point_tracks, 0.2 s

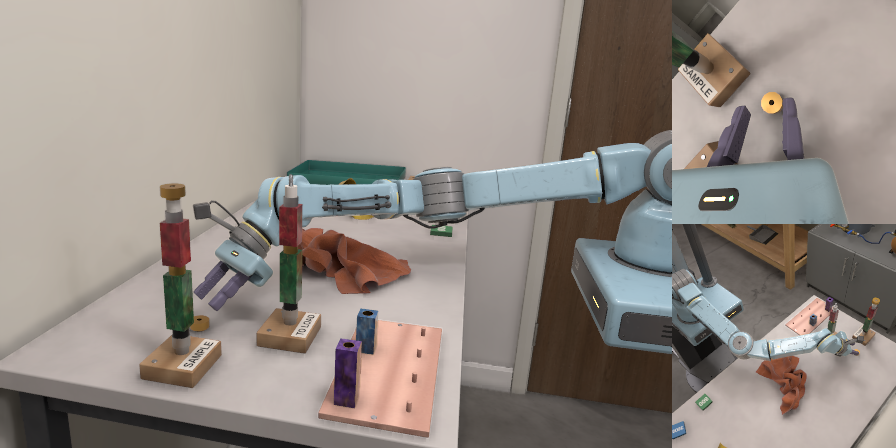R -202 103 851, -63 72 -29, -62 -24 75, 40. Base. Camera 399, 3 -96 -29
0: (255.8, 233.6, 0.886)
1: (212.3, 296.9, 0.828)
2: (194.9, 284.0, 0.873)
base: (0.000, 0.000, 0.000)

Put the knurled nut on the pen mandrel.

0: (252.6, 240.1, 0.884)
1: (208.4, 303.9, 0.828)
2: (192.0, 291.1, 0.870)
